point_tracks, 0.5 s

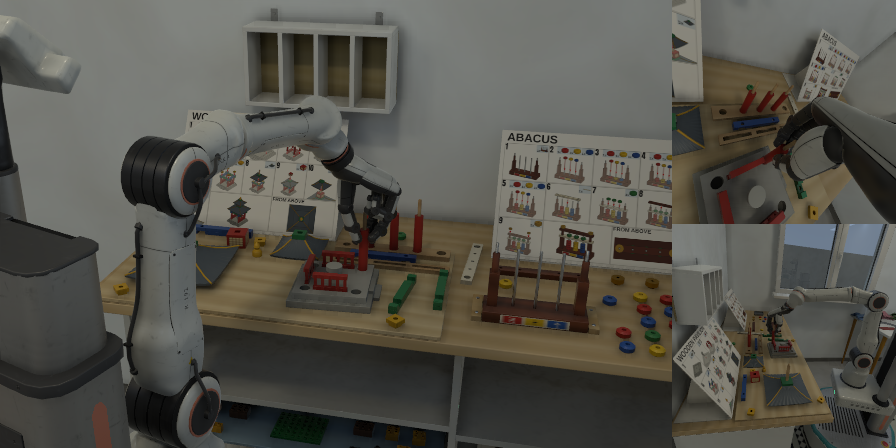R 57 20 1563, -2 92 39, 85 -19 49, 9, tips 21 52 176, 34 84 178, 9 81 177, -15 61 79, -31 59 72. Base. Camera 751, 1 -92 -39
0: (364.6, 178.1, 1.516)
1: (356.7, 234.0, 1.556)
2: (368.5, 231.3, 1.570)
3: (0.021, 0.052, 0.176)
4: (0.034, 0.084, 0.178)
5: (0.009, 0.081, 0.177)
6: (-0.015, 0.061, 0.079)
7: (-0.031, 0.059, 0.072)
base: (0.000, 0.000, 0.000)

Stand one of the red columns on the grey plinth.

0: (364.7, 182.0, 1.519)
1: (356.5, 237.7, 1.558)
2: (368.8, 234.8, 1.573)
3: (0.022, 0.050, 0.176)
4: (0.034, 0.085, 0.178)
5: (0.009, 0.082, 0.177)
6: (-0.014, 0.061, 0.079)
